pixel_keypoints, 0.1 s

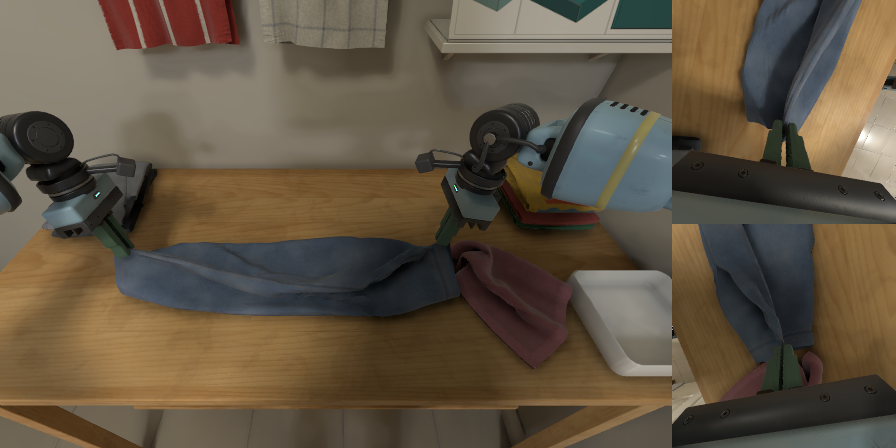R 196 23 577, -17 72 67, 0 -68 73, 2. L -381 42 566, 21 78 60, 11 59 -80, 7. Base. Head 0 45. Camera 521, 0 -71 -71

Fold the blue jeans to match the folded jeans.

R630439543603522537600513529 L254449544291540530298524537 B500500500
